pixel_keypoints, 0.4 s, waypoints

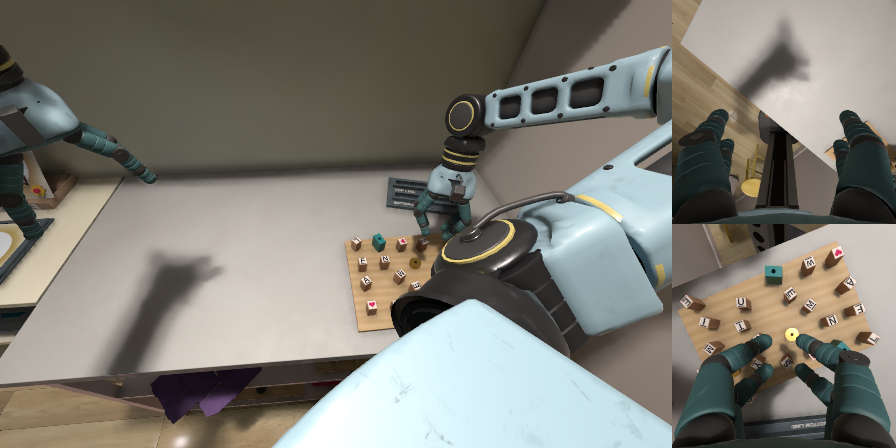R 209 9 554, -9 86 51, -96 -21 18, 23, tips 19 -20 130, 19 20 130, -19 20 130, -19 -20 130. L -320 -40 344, 0 65 76, 68 -56 48, 112, tips 19 66 131, 19 -66 131, -19 -66 131, -19 66 131. Base. Camera 1356, 0 -65 -76

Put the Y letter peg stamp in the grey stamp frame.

R642453595622532562602513588t500498501i500501501m500501501r500499501 L166313500306418500192494500 B500500500
